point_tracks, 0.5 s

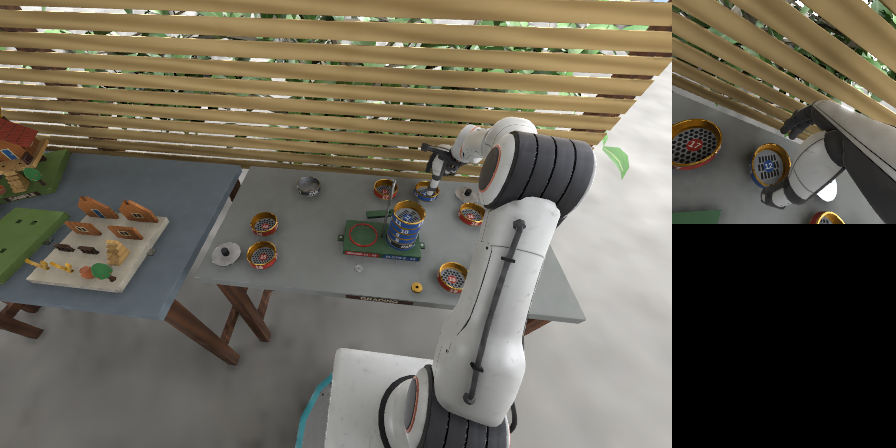R 357 -165 989, -10 60 79, 27 -75 60, 108, tips 21 2 177, 34 131 178, 9 131 178, -14 57 94, -30 56 85. Base. Camera 736, 0 -63 -77
0: (443.6, 153.2, 0.893)
1: (429.0, 190.6, 0.950)
2: (431.0, 168.5, 1.027)
3: (0.021, 0.002, 0.177)
4: (0.034, 0.131, 0.178)
5: (0.009, 0.131, 0.178)
6: (-0.014, 0.057, 0.094)
7: (-0.030, 0.056, 0.085)
base: (0.000, 0.000, 0.000)

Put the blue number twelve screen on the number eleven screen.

0: (439.3, 163.3, 0.924)
1: (425.6, 197.4, 0.985)
2: (427.4, 178.3, 1.052)
3: (0.021, 0.010, 0.177)
4: (0.033, 0.123, 0.178)
5: (0.009, 0.121, 0.178)
6: (-0.014, 0.057, 0.093)
